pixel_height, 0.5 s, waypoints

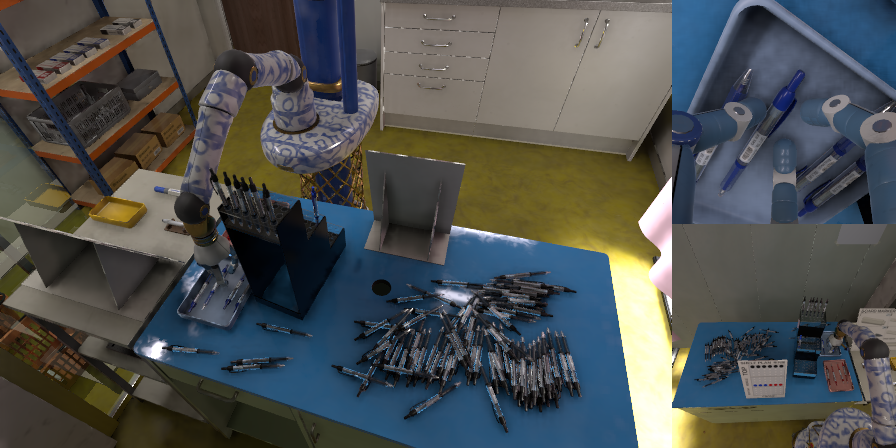R -364 839 611, 0 100 -1, 96 0 -26, 28, tips 0 -23 147, 18 11 146, -19 11 147. Base. Camera 858, -5 73 68, 100 7 0

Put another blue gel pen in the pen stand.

R223275015500500500490t500506500i496498500m505496500 B500500500
